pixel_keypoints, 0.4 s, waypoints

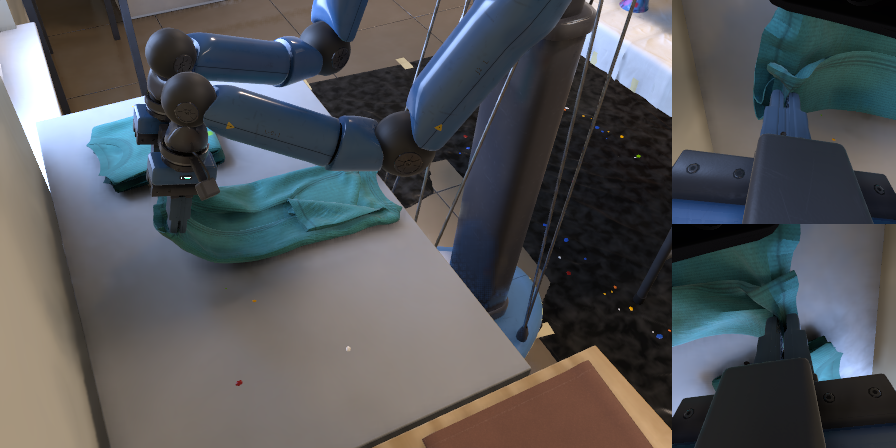R -302 -90 1106, -23 76 61, -90 6 -42, 7. L -254 -2 1021, -23 76 61, 90 -7 42, 3. Base. Camera 832, 0 -71 -71

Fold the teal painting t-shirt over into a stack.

R366290491354384482341381482 L385359490369457480359455480 B500500500
